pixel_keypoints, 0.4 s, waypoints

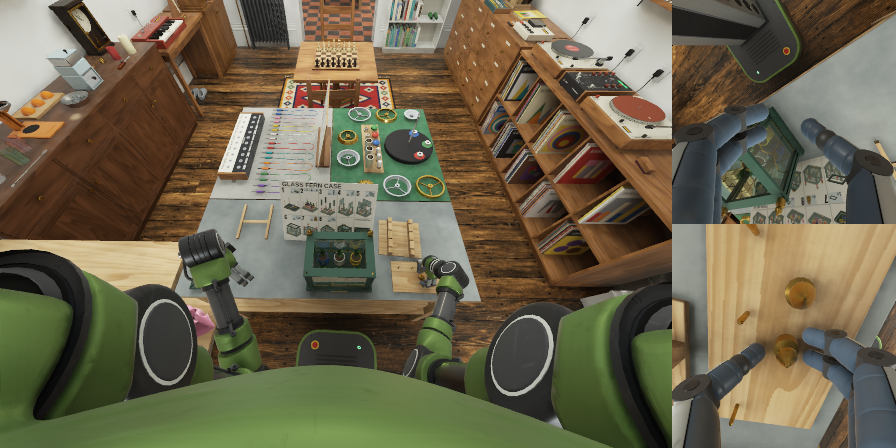R 375 229 978, 0 51 86, 27 83 -49, 34, tips 0 -26 145, 12 25 146, -12 25 147. L -295 162 714, 24 61 75, -71 -42 57, 30, tips 0 25 146, 12 -23 146, -12 -23 147. Base. Camera 986, 0 -51 -86

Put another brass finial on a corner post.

R594562498582570496586583502t500504500i500495500m500495500 L383546500402567504411583496i500500500m500499500 B500500500
